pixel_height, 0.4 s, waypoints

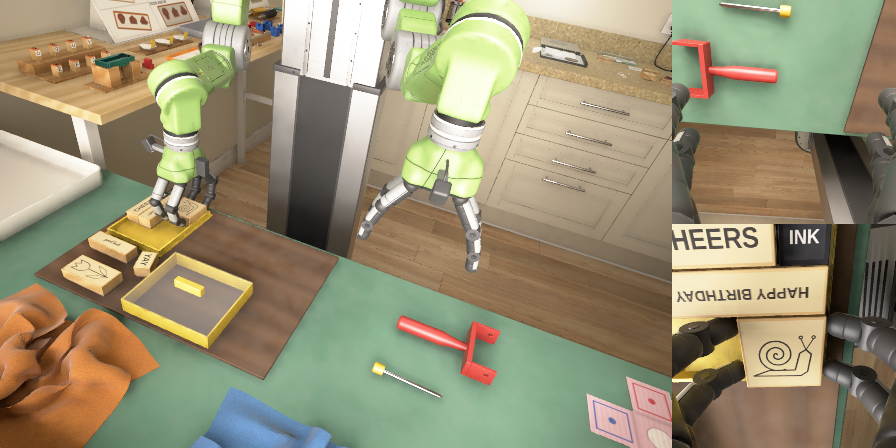R -231 528 700, -2 100 1, 40 0 92, 56, tips 18 -36 140, 18 36 138, -18 36 139, -18 -36 139. L 163 345 452, 0 100 0, -95 0 30, 126, tips 18 74 147, 18 -74 147, -18 -74 147, -18 74 147. Base. Camera 553, 8 59 80, 99 -14 0

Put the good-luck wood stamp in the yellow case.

R180199057500500500492t500506492i500494492m500493492r500506493 B500500500
